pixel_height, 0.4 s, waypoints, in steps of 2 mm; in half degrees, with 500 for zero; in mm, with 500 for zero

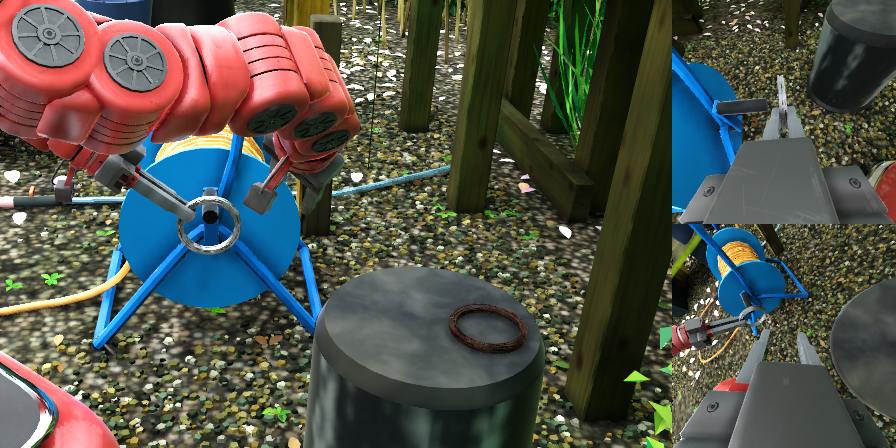R -29 398 873, -10 71 70, 79 49 -38, 38. L -189 512 1037, 78 61 11, 14 -1 -99, 9. Camera 857, 3 45 89, 100 -6 0

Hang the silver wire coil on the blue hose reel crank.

R292191229500500500500 L186199171500500500491
